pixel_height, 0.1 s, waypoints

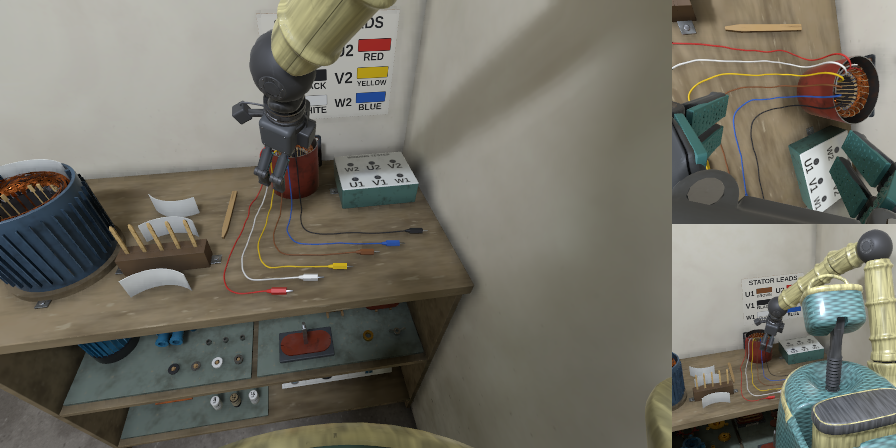R -98 343 549, -12 89 43, 39 -36 85, 112. Camera 548, 0 68 73, 100 0 0

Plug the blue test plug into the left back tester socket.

R303158204503495483501
